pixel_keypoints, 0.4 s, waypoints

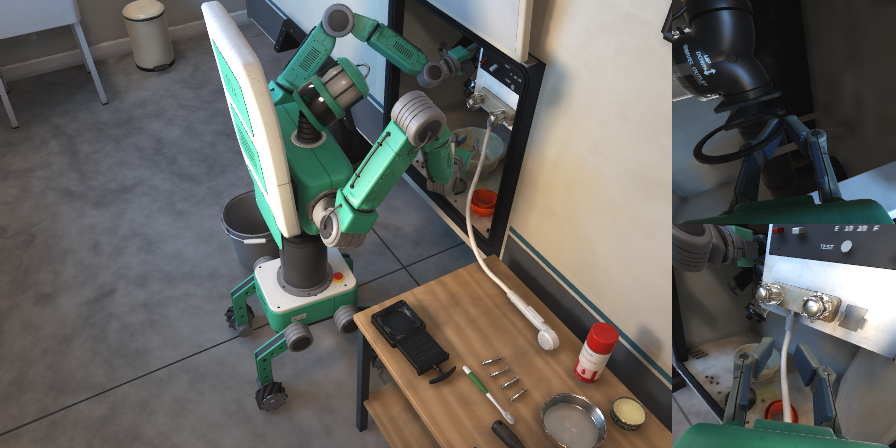R 406 -252 1913, 48 -61 63, 88 33 -36, 26. L 489 -576 2045, 87 -47 17, -20 -64 -75, 6. Base. Camera 2037, -1 -72 -69

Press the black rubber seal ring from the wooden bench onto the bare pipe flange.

R617407500624372500639378500 L635251509664223512664229508 B500500500
